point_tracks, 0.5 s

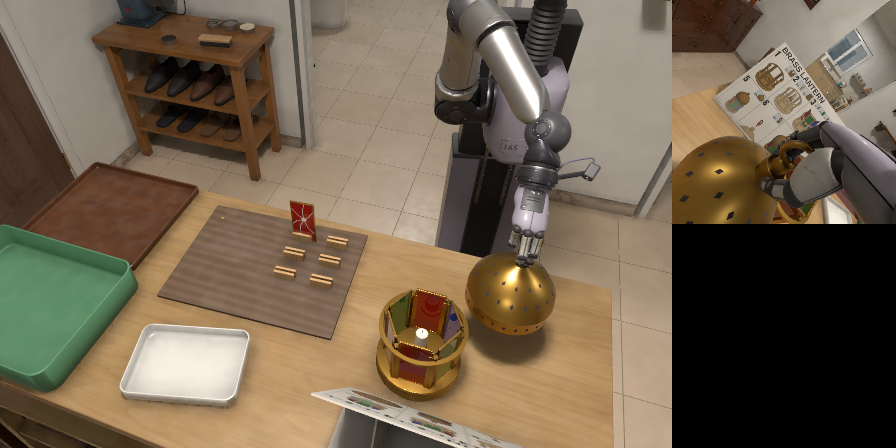R 317 50 851, -1 77 64, -34 60 -73, 20, tips 12 21 104, 20 55 106, 6 54 105, -8 36 47. Base. Camera 893, -3 -71 -71
0: (542.9, 195.4, 0.775)
1: (524.3, 245.4, 0.866)
2: (522.6, 260.8, 0.837)
3: (0.012, 0.021, 0.104)
4: (0.020, 0.055, 0.106)
5: (0.006, 0.054, 0.105)
6: (-0.008, 0.036, 0.047)
base: (0.000, 0.000, 0.000)

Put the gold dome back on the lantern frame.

0: (497.1, 181.1, 0.714)
1: (482.7, 239.7, 0.799)
2: (480.7, 250.0, 0.780)
3: (0.015, 0.043, 0.097)
4: (0.018, 0.042, 0.102)
5: (0.005, 0.045, 0.101)
6: (-0.008, 0.035, 0.047)
